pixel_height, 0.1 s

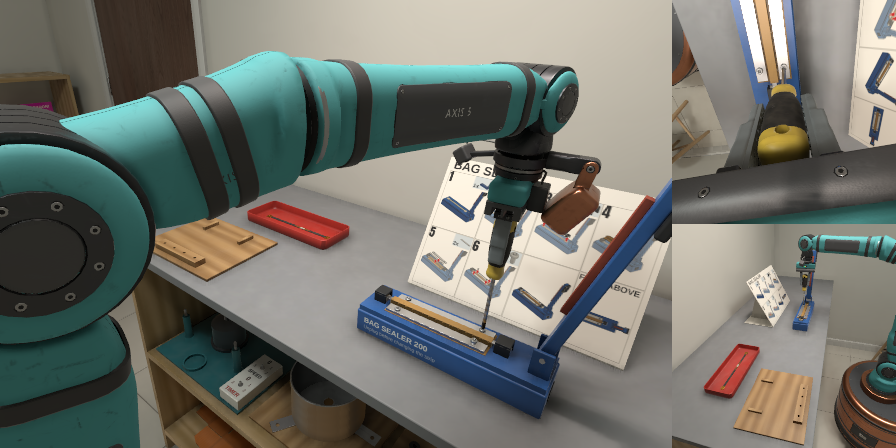R 256 298 556, -1 100 0, 54 0 84, 33. Base. Camera 518, 1 42 91, 100 -2 0

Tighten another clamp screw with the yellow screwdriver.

R499249221501428500490
